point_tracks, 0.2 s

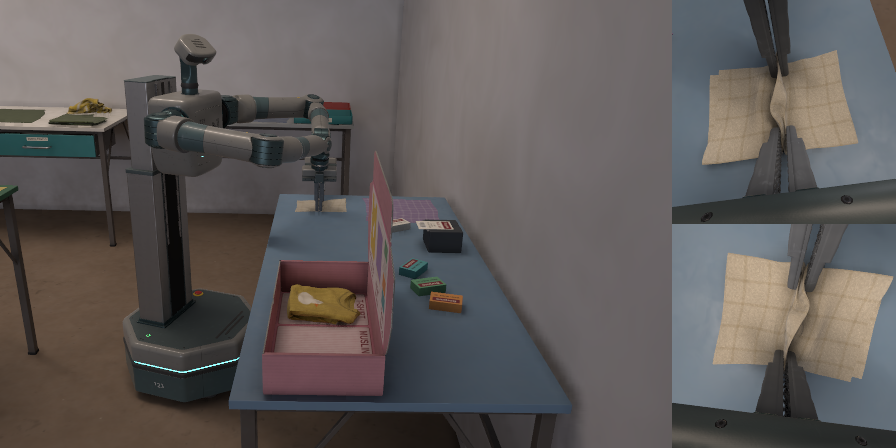R -67 -65 2314, -3 89 46, 100 1 4, 3. L -65 -104 2411, -1 99 -16, -100 -2 -3, 8. Base. Camera 752, 3 -94 -34
0: (318.3, 177.7, 2.259)
1: (314.8, 206.2, 2.313)
2: (320.7, 206.3, 2.314)
10: (319.5, 168.5, 2.430)
11: (315.6, 197.3, 2.411)
12: (322.5, 197.4, 2.412)
base: (0.000, 0.000, 0.000)

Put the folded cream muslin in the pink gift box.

0: (318.5, 177.5, 2.259)
1: (315.0, 206.0, 2.313)
2: (320.7, 206.1, 2.314)
10: (319.5, 168.4, 2.430)
11: (315.5, 197.2, 2.411)
12: (322.5, 197.4, 2.412)
